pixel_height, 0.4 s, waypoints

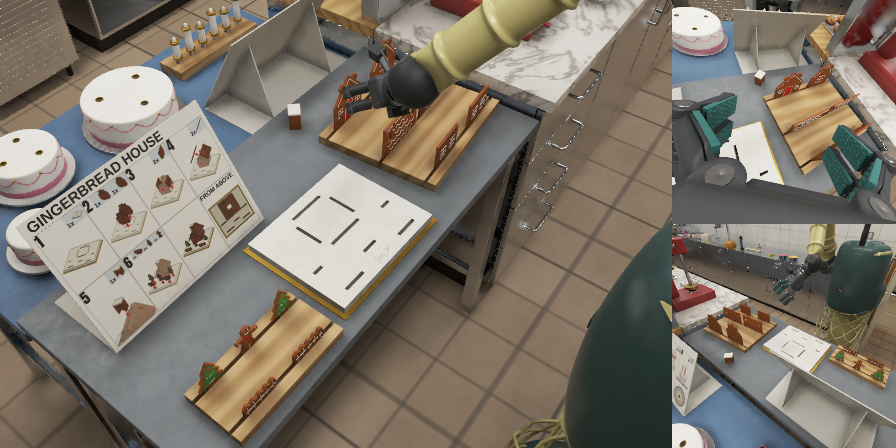R 70 792 1014, -21 67 71, 96 -1 29, 112. Camera 1082, -1 76 65, 100 1 0

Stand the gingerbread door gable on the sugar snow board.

R369083282486552500500
